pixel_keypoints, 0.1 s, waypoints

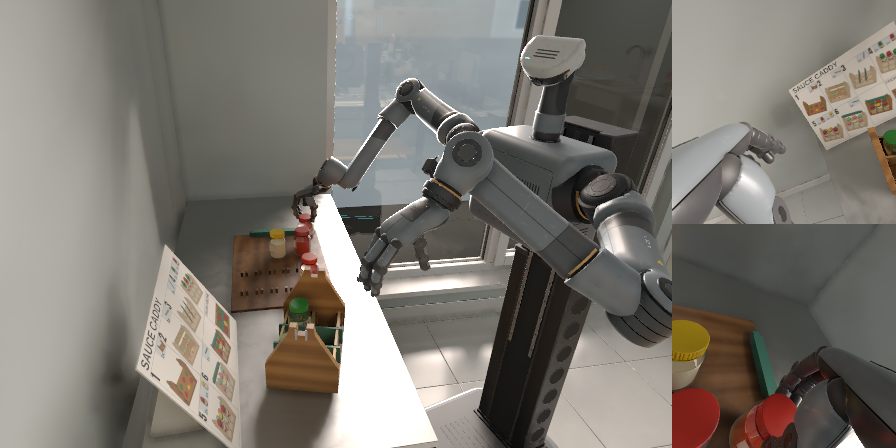R -112 -28 1616, -2 89 45, -82 -27 50, 40, tips 16 14 123, 26 72 125, 6 70 125, -13 40 63. L 102 81 765, -2 89 45, 90 -17 39, 96, tips 17 13 122, 29 -106 123, 6 -107 125, -18 -107 121. Camera 811, 2 -89 -45

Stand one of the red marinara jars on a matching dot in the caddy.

R468407477473458480463454475t502524496i499486497m500487495r500500496 L566473499588558499530580499
